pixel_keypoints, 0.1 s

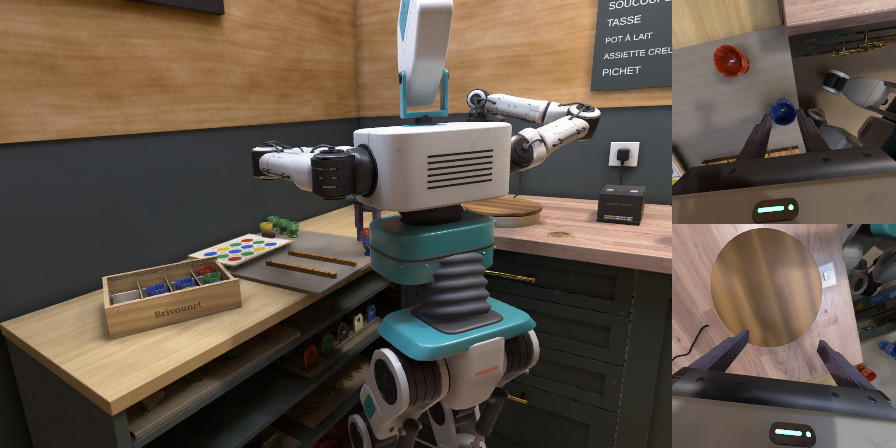R 461 -143 1452, 5 97 25, -92 14 -37, 128. L 101 43 1374, 5 97 25, 81 11 -58, 47. Base. Camera 457, -5 -97 -25

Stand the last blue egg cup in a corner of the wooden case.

L530455497538513499523510495 B500500500
